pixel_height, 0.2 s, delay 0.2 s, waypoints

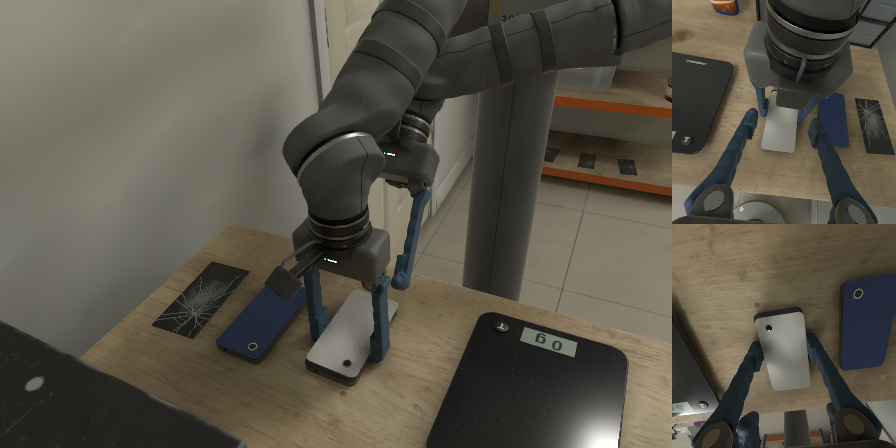R -21 492 449, 0 100 0, -88 0 47, 67. L 4 422 496, -33 71 -62, -88 0 47, 81. Camera 508, -4 58 81, 100 7 0

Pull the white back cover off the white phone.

R348335016500502499491 L363270079501500499500
